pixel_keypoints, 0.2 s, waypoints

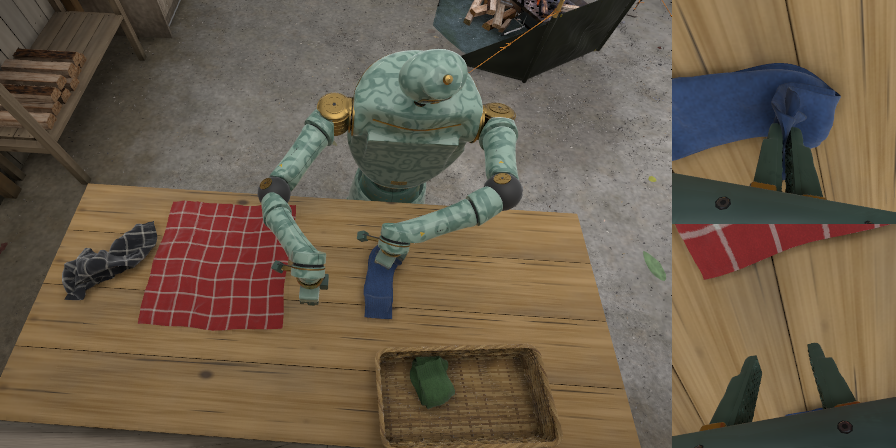R -65 191 1056, -1 48 88, 6 -88 48, 44. L 158 91 1141, 6 27 96, 51 -84 20, 5. Base. Camera 1900, 1 -48 -88

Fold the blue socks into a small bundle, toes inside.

R474578500 L553539506552548505549554507 B500500500
